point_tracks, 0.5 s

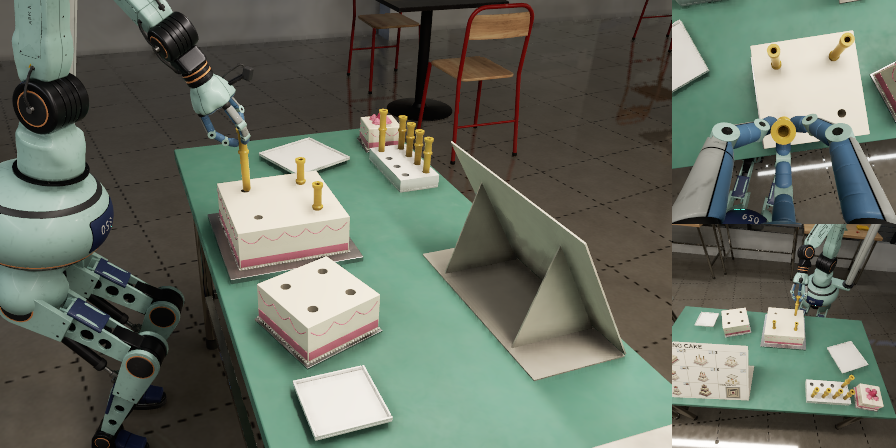R -209 -186 1429, 44 72 53, -28 67 -69, 14, tips 0 -16 145, 14 7 145, -12 6 145. Base. Camera 779, 1 -87 -50
0: (208.5, 91.2, 1.366)
1: (241.7, 132.5, 1.441)
2: (235.8, 141.7, 1.418)
3: (0.000, -0.016, 0.145)
4: (0.014, 0.007, 0.145)
5: (-0.012, 0.006, 0.145)
base: (0.000, 0.000, 0.000)

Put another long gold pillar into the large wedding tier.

0: (208.9, 95.5, 1.371)
1: (240.7, 138.4, 1.442)
2: (237.2, 143.8, 1.428)
3: (0.001, -0.005, 0.140)
4: (0.003, -0.003, 0.139)
5: (-0.008, 0.002, 0.143)
